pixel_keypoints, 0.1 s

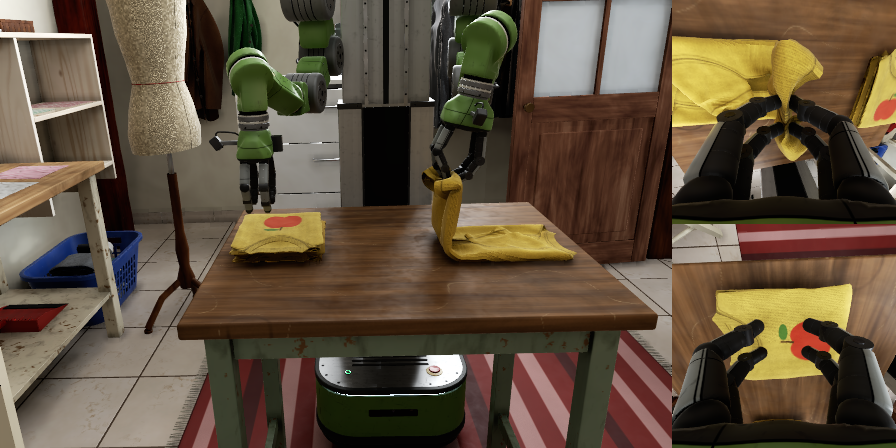R -155 -46 1066, 3 94 33, 2 -33 94, 42, tips 18 -29 146, 18 29 147, -18 29 147, -18 -29 146. L 222 -96 1004, -19 93 33, -98 -19 -4, 2, tips 18 10 147, 18 -9 146, -18 -6 147, -18 12 147. Base. Camera 1182, -3 -94 -33

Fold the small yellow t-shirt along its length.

R419378500422471503426459497t500500500i500500500m500500500r500501500 L645331499621422499629424499t500469480i500541471m500541468r500456469 B500500500
